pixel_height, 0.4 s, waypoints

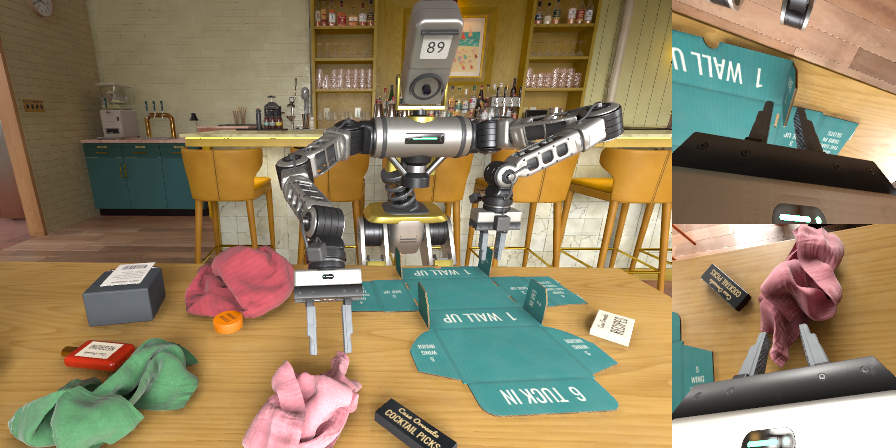R -9 347 492, 5 79 -60, -100 0 -10, 43. L 399 342 873, -1 100 0, 100 1 6, 30. Base. Camera 402, 0 28 96, 100 0 0

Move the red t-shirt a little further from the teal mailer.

R316296118519494503517 L509240102499501506510 B500500500
